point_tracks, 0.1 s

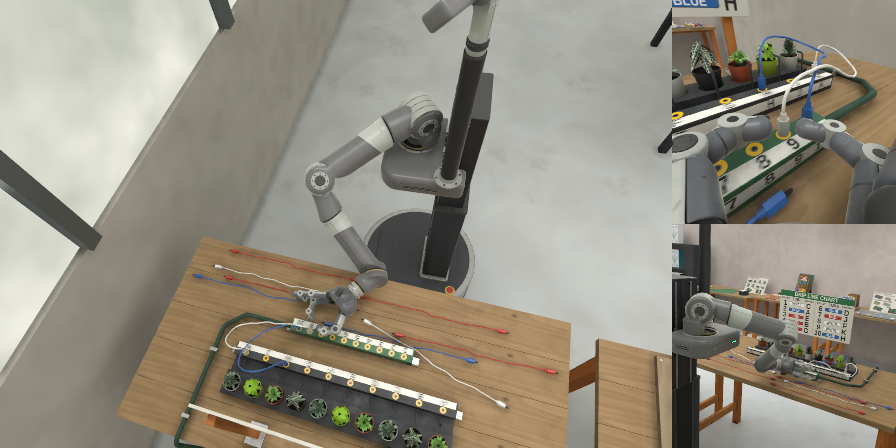R -79 350 1514, -78 61 -12, -58 -65 49, 22, tips 0 -24 158, 30 124 157, 0 22 161, -30 124 157. Base. Camera 1547, -9 -50 -86
0: (339.3, 301.7, 1.528)
1: (315.8, 328.1, 1.503)
2: (309.0, 318.9, 1.524)
3: (0.000, -0.024, 0.158)
4: (0.030, 0.124, 0.157)
5: (0.000, 0.022, 0.161)
6: (-0.030, 0.124, 0.157)
base: (0.000, 0.000, 0.000)

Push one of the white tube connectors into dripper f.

0: (340.6, 293.8, 1.501)
1: (318.6, 322.2, 1.486)
2: (312.0, 313.5, 1.510)
4: (0.030, 0.125, 0.157)
6: (-0.030, 0.125, 0.157)
